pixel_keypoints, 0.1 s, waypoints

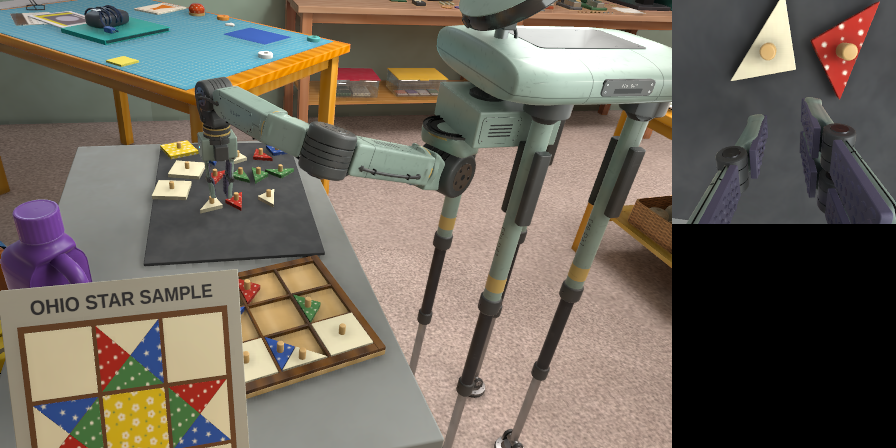R -290 -87 1348, -7 85 53, 92 -16 36, 24. Base. Camera 750, 7 -84 -53

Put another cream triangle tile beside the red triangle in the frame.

R373374527367440526384437526 B500500500
